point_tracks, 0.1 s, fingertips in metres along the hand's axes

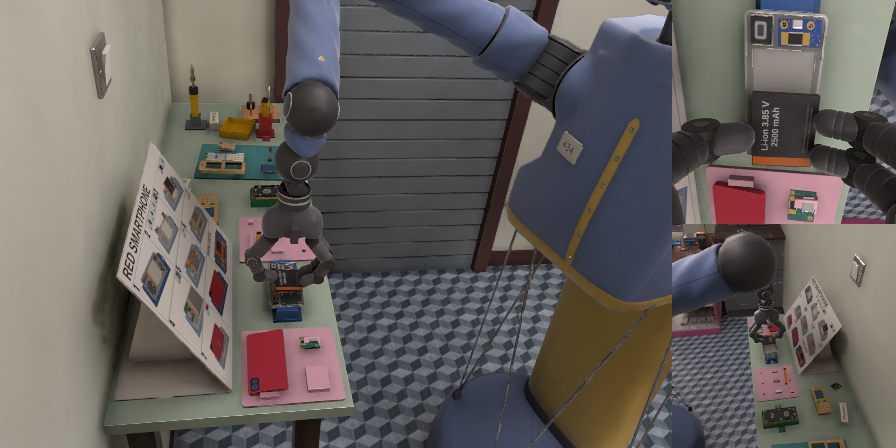R -93 109 1148, -10 83 55, 98 0 18, 42, tips 0 -34 159, 15 31 160, -15 31 160. Camera 800, 7 -82 -56
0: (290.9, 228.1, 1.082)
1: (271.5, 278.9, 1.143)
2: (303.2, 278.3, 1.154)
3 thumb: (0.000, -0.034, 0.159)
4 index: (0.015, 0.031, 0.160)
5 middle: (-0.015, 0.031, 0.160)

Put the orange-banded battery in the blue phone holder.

0: (284.6, 224.2, 1.106)
1: (272.0, 274.1, 1.170)
2: (295.7, 273.1, 1.177)
3 thumb: (0.000, -0.029, 0.157)
4 index: (0.015, 0.027, 0.159)
5 middle: (-0.015, 0.027, 0.159)
